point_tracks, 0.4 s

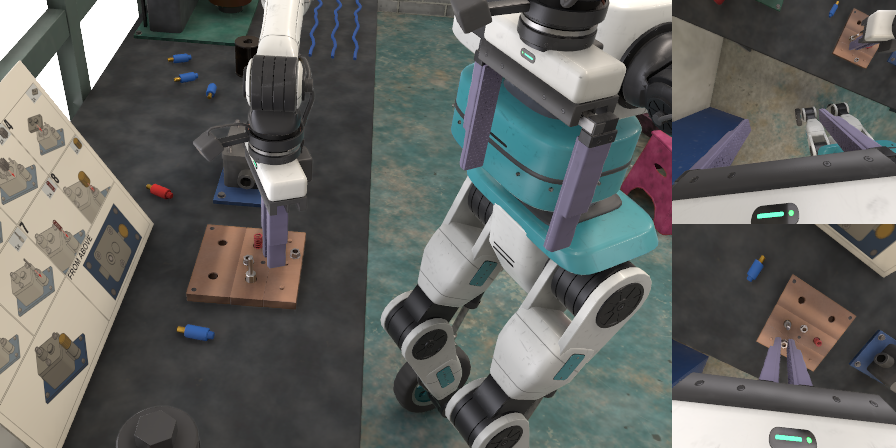R -84 40 1006, -6 78 63, -32 -61 73, 12. L 173 -29 721, -6 77 63, -44 -59 68, 128. Base. Camera 727, 6 -77 -63
0: (273.5, 180.6, 0.931)
1: (276.2, 259.5, 0.995)
2: (270.3, 244.6, 1.018)
10: (541.0, 83.4, 0.645)
11: (469.5, 153.5, 0.771)
12: (561.8, 238.5, 0.670)
base: (0.000, 0.000, 0.000)

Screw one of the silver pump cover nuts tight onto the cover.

0: (272.9, 118.5, 0.930)
1: (276.3, 198.4, 0.999)
2: (269.0, 190.7, 1.012)
10: (541.1, 83.2, 0.645)
11: (469.6, 153.4, 0.771)
12: (561.8, 238.4, 0.671)
